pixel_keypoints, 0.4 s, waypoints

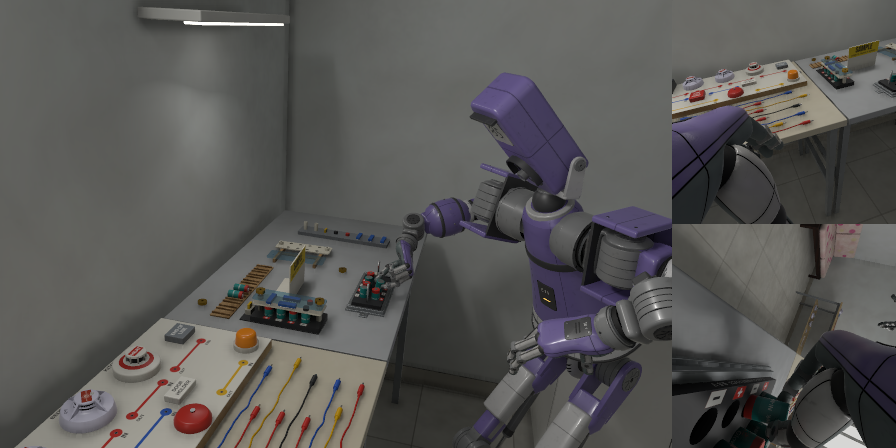R 132 167 1599, -83 51 -23, 49 46 -74, 8, tips 15 31 124, 16 64 126, 7 46 62, -10 44 55. L 360 231 930, 5 71 70, 97 13 -20, 96, tips 15 12 123, 21 -106 124, 4 -106 125, -13 -107 122. Base. Camera 1582, 5 -94 -35

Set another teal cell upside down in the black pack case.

R575551502542584500545589503t501509498i501491498m500500500r500499501 L730640501749713500677695499 B500500500
